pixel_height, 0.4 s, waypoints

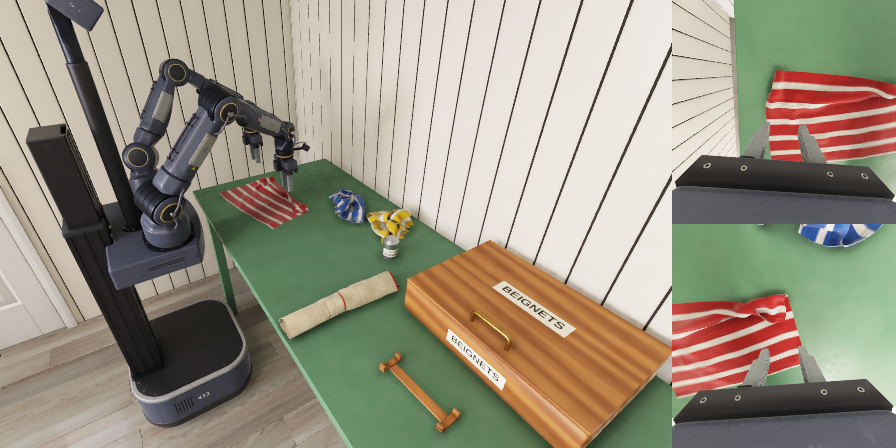R -195 658 1286, 0 100 0, 54 0 -84, 41. L -372 658 1563, 0 100 0, 53 0 -85, 40. Base. Camera 794, 0 55 84, 100 1 0

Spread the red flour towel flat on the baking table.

R274207068500483500500 L232178068500489500500 B500500500
